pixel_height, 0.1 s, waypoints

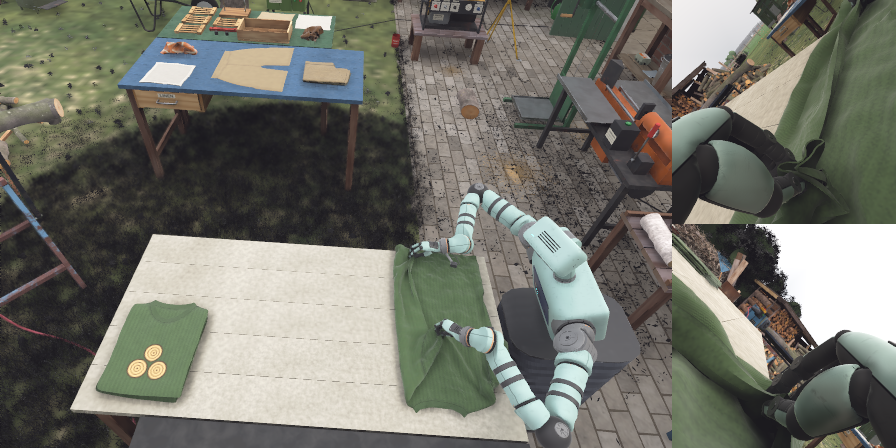R 375 1340 1093, -62 79 4, -79 -62 4, 0, tips 14 38 103, 18 48 106, 3 41 102. L 425 1319 729, -22 96 18, 73 28 -63, 0, tips 15 -37 102, 18 -48 105, 7 -44 104. Base. Camera 1372, 3 73 68, 100 -4 0

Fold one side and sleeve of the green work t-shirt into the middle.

R412255032t504533477i497470483m502492495 L440332052500500500501t504468479i498525486m497511494 B500500500
